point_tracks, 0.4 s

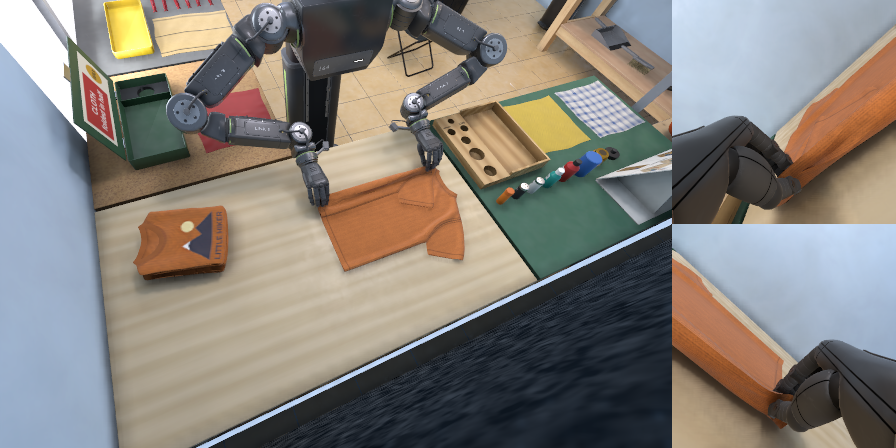R -34 -68 937, 15 84 53, 39 44 -81, 0, tips 12 31 104, 17 44 106, 3 45 106, -11 44 103, -25 45 93. L 300 -188 1036, 15 84 53, -39 -44 81, 2, tips 13 -31 104, 17 -45 106, 5 -46 106, -11 -44 103, -25 -45 93. Base. Camera 819, 8 -47 -88
0: (316.3, 162.5, 0.873)
1: (322.2, 199.0, 0.945)
2: (324.7, 201.6, 0.929)
3: (0.012, 0.031, 0.104)
4: (0.017, 0.044, 0.106)
5: (0.003, 0.045, 0.106)
6: (-0.011, 0.044, 0.103)
7: (-0.025, 0.045, 0.093)
10: (426.3, 129.7, 0.972)
11: (424.0, 165.0, 1.045)
12: (428.3, 166.9, 1.027)
13: (0.013, -0.031, 0.104)
14: (0.017, -0.045, 0.106)
15: (0.005, -0.046, 0.106)
16: (-0.011, -0.044, 0.103)
17: (-0.025, -0.045, 0.093)
base: (0.000, 0.000, 0.000)

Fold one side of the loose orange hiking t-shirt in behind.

0: (316.0, 162.7, 0.874)
1: (320.0, 197.1, 0.959)
2: (326.5, 204.0, 0.916)
3: (0.013, 0.017, 0.104)
4: (0.018, 0.062, 0.105)
5: (0.003, 0.062, 0.106)
6: (-0.010, 0.061, 0.102)
7: (-0.023, 0.064, 0.091)
10: (426.2, 129.7, 0.972)
11: (421.1, 163.6, 1.057)
12: (431.4, 168.4, 1.013)
13: (0.012, -0.017, 0.104)
14: (0.018, -0.062, 0.106)
15: (0.003, -0.062, 0.105)
16: (-0.010, -0.062, 0.102)
17: (-0.023, -0.064, 0.091)
